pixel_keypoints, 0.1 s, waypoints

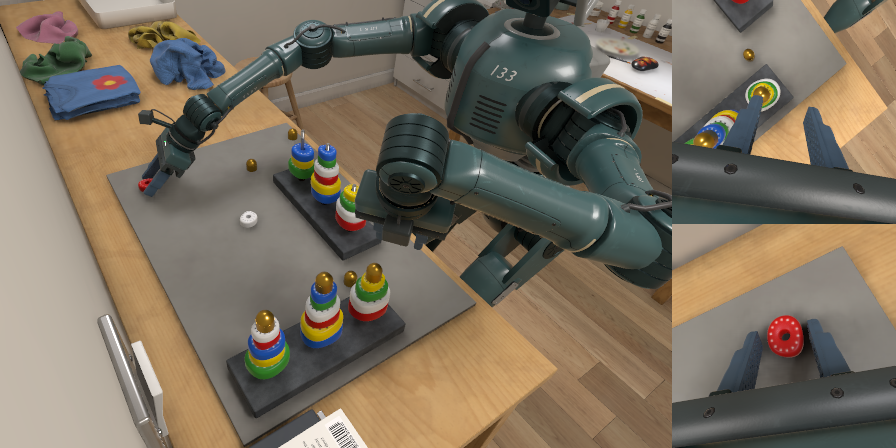R -418 -92 1039, -66 67 32, -35 -66 66, 47. L 89 15 637, 7 40 92, 95 25 -18, 43. Base. Camera 700, 6 -72 -69

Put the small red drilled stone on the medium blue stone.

R343379501314442515314433486 L569456500 B500501500
